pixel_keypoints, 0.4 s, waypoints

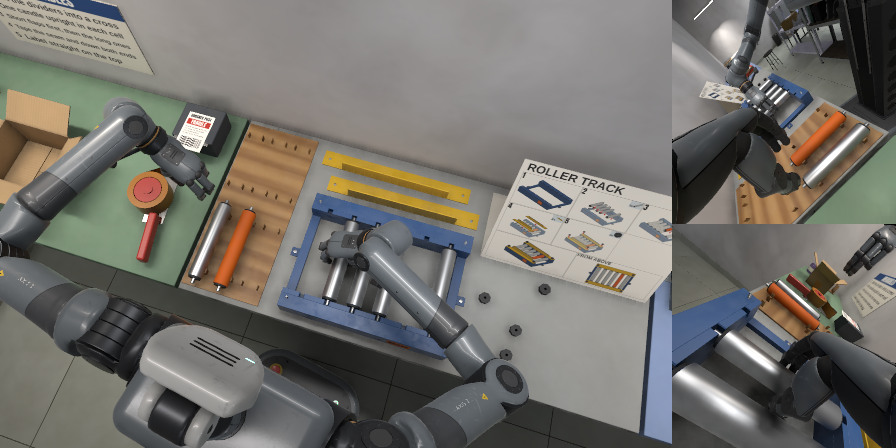R 14 92 1222, 0 36 93, -96 -27 11, 43, tips 17 18 123, 26 77 125, 6 77 125, -13 42 58. L -334 -85 1122, 0 36 93, -89 -43 17, 43, tips 17 -17 124, 26 -76 125, 6 -76 125, -13 -40 66. Base. Camera 1221, -1 -36 -93

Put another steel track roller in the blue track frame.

R506526477519556479493543480t500498500i500500500m500500500r500498507 L339407499343434500368453499t500499500i500500500r500500500 B500500500
